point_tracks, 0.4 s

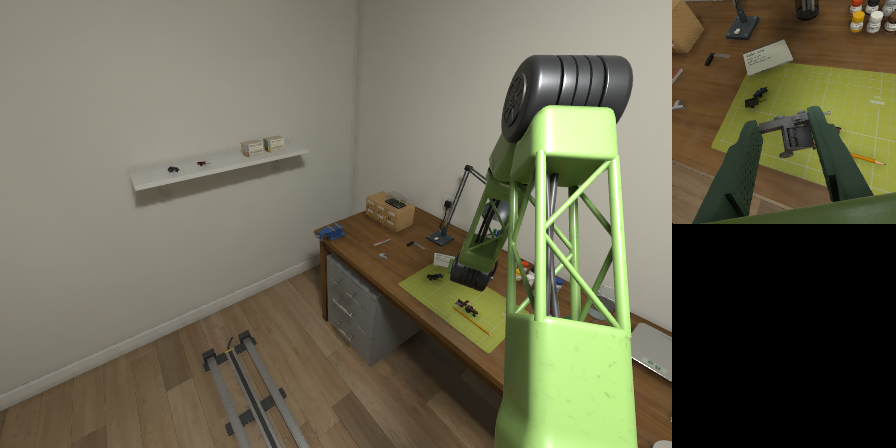R 448 160 996, 36 14 92, 89 24 -38, 43. Base. Camera 906, 0 -85 -53
0: (466.5, 269.5, 0.885)
1: (454.7, 266.3, 1.008)
2: (473.9, 271.8, 0.985)
base: (0.000, 0.000, 0.000)

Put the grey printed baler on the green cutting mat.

0: (441.1, 277.0, 0.986)
1: (441.8, 275.2, 1.100)
2: (455.4, 281.6, 1.070)
